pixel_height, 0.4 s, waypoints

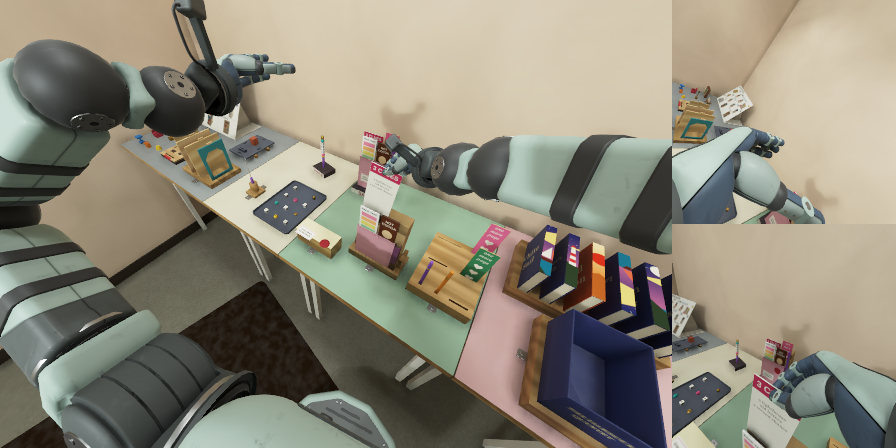R 111 307 422, -53 76 37, 47 -11 88, 0, tips 14 37 103, 17 48 103, 4 46 101, -9 34 55. L -101 120 459, 81 7 58, 58 -11 -81, 81, tips 13 10 103, 18 -89 104, 3 -89 105, -11 -90 102. Base. Camera 673, 0 75 66, 100 0 0

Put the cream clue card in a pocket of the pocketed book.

R385176347501500500501t500511495i500495498m500496498r500500500 L275064553500500500500 B500500500
